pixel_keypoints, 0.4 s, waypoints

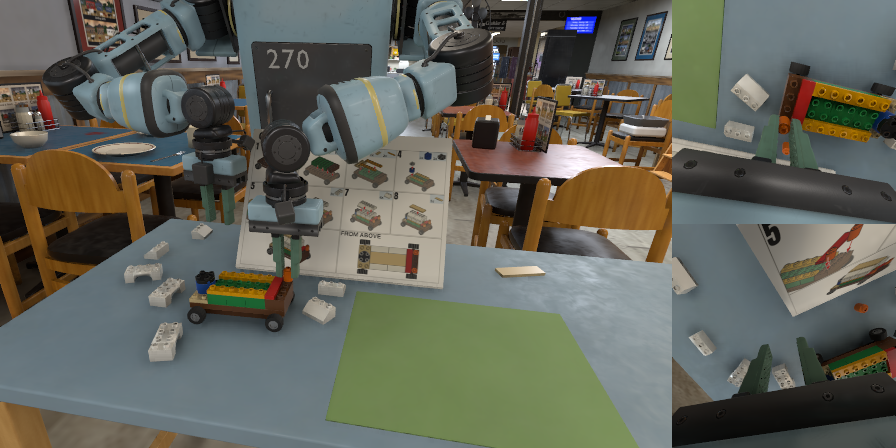R -228 -15 785, -1 92 38, 93 15 -33, 33. L -81 76 673, -2 93 37, -99 -7 11, 14. Base. Camera 401, 2 -93 -37

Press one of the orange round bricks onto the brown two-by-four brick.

R378397500 L449467502444567501456569503 B500500500
